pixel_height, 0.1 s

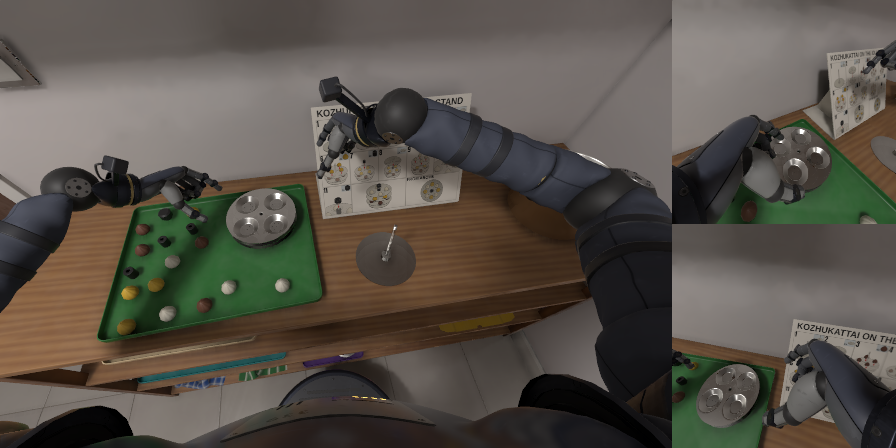R -30 381 442, -54 84 -2, -5 0 100, 56, tips 15 -2 124, 15 94 125, 6 43 74, -10 40 66, -22 39 60. L -286 469 391, 64 76 -6, -9 0 -100, 52, tips 15 -1 124, 15 -92 126, 6 -44 74, -10 -40 66, -21 -39 60. Base. Head -3 55. Camera 641, 0 82 57, 100 0 0

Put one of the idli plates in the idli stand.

R313170216500502504487t500511501i500488501m500500498r500501498l501500498 L213202134500495501499i500500500m500500500r500500499l500500500 B500500500
